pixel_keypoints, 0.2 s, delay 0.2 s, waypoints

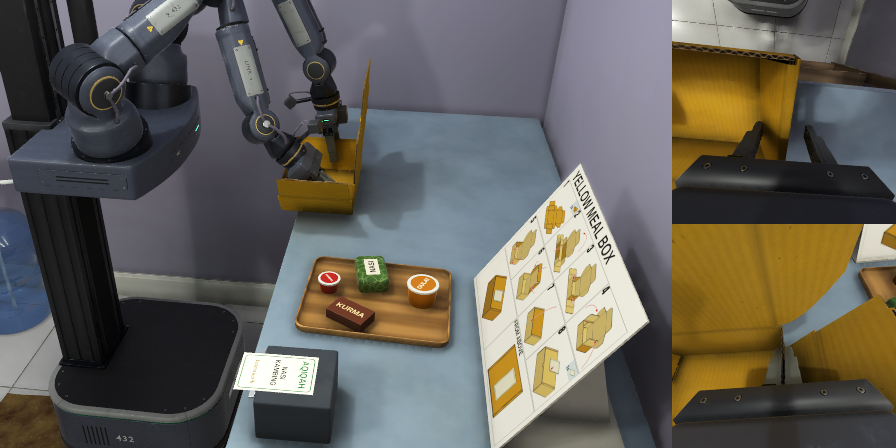R 4 -68 1510, 73 61 30, -9 52 -85, 2. L -2 -182 1714, 16 85 50, 10 -52 85, 58. Base. Camera 1593, 2 -85 -53

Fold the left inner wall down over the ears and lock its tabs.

R460402501501450499501455503 L489325501498389487497393516 B500500500
